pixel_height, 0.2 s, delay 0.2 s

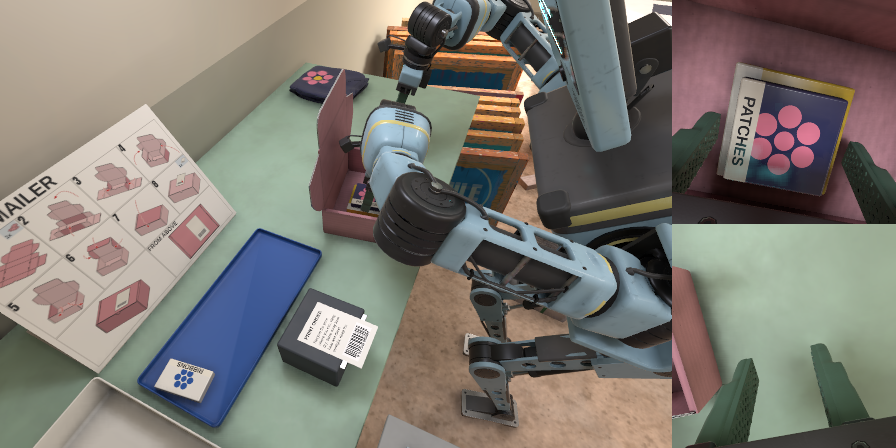R 155 500 840, -20 98 5, 26 1 97, 40. L 74 601 628, -17 98 4, 26 1 97, 91. Base. Camera 641, -1 75 66, 100 2 0

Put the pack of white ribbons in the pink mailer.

R397107141 L368174127501500501466 B500500500
